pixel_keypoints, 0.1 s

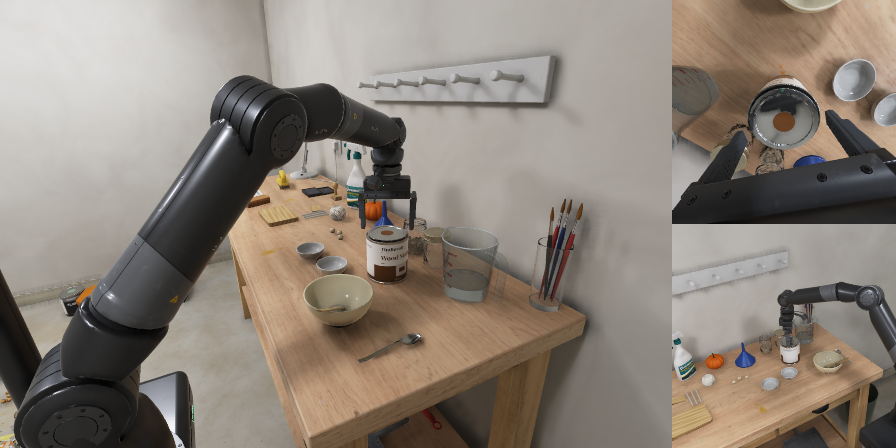R 130 0 873, 5 93 36, -98 -2 19, 110. Camera 472, -6 -93 -37

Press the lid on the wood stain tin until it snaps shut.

R550430500568499504532498495
